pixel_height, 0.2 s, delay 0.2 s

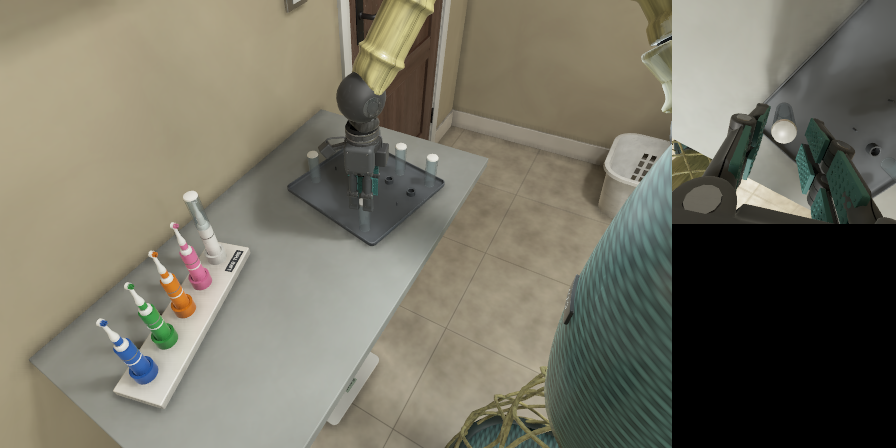R 15 615 670, 0 100 0, 28 0 96, 41. Base. Camera 724, -5 72 69, 100 7 0

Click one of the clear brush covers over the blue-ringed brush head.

R363205076 B500500500
